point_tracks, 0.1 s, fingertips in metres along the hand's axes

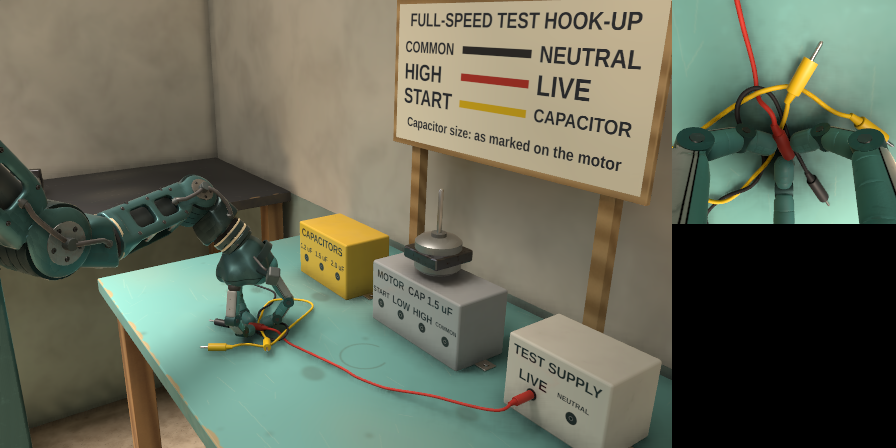R -134 176 1031, 9 96 28, -99 11 -6, 15, tips 0 -16 135, 14 8 139, -14 8 135. Base. Camera 1341, 0 -95 -32
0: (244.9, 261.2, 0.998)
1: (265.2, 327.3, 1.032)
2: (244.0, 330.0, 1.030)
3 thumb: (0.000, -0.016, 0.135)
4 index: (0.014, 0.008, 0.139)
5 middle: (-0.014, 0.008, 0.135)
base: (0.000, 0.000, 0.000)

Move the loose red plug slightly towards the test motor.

0: (245.2, 263.3, 0.999)
1: (261.0, 329.8, 1.033)
2: (248.8, 331.4, 1.032)
3 thumb: (0.000, -0.016, 0.136)
4 index: (0.009, 0.005, 0.134)
5 middle: (-0.013, 0.007, 0.134)
